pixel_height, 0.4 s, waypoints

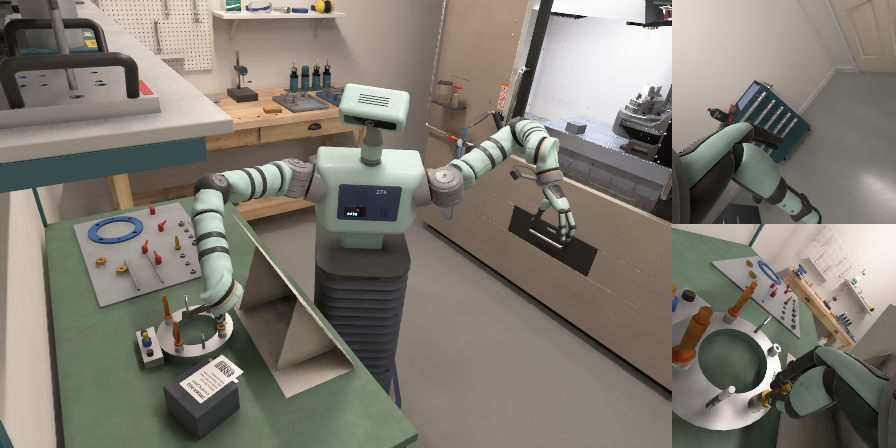R -254 802 880, 0 100 6, -25 -6 97, 3, tips 13 30 104, 20 45 105, 5 46 105. L 581 578 1019, 0 100 0, -43 0 90, 81, tips 13 10 103, 18 -89 104, 3 -90 105. Base. Camera 882, 2 50 87, 100 -5 0

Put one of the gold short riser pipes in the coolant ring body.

R220320075500500500497t501514495i498492497m499491495 L548228304
